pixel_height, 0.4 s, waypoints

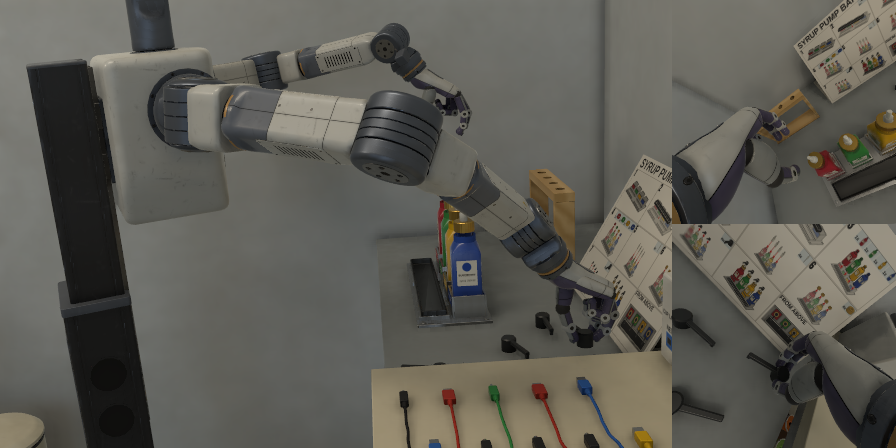R 356 527 1164, 1 100 0, 98 -1 20, 18, tips 15 29 124, 23 62 125, 6 63 125, -10 41 57, -22 41 52. L 216 263 1697, 0 100 0, -100 0 3, 49, tips 16 -15 124, 24 -79 125, 6 -79 126, -10 -41 66, -21 -39 60. Base. Camera 587, -2 26 97, 100 9 0

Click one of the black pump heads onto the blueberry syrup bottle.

R556293110500468500485t502519494i500492498m501491496r500501499l500500500 L444129323502500500499t500500500i500500500m500500500r500500499l500500500 B500500500
